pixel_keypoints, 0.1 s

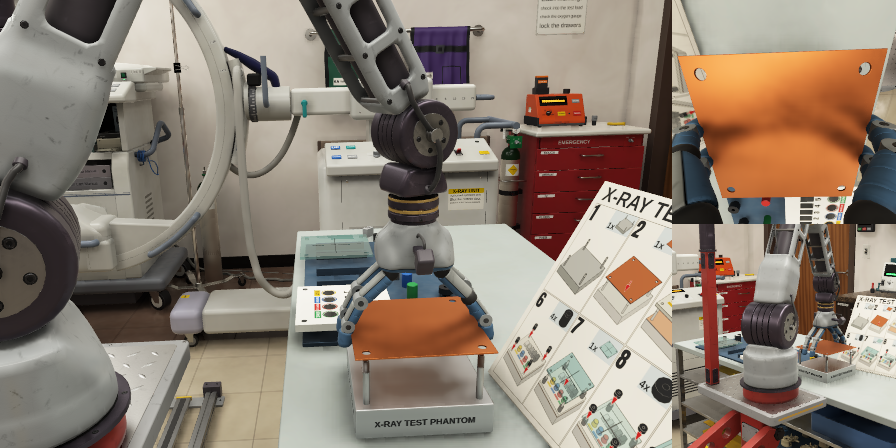R 98 137 684, 4 96 27, -100 5 -3, 126, tips 18 -86 138, 18 87 137, -18 87 137, -18 -86 138. Base. Camera 405, -3 -96 -26

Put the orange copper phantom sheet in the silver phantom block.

R576530502t500523509i500465511m500464511r500542511
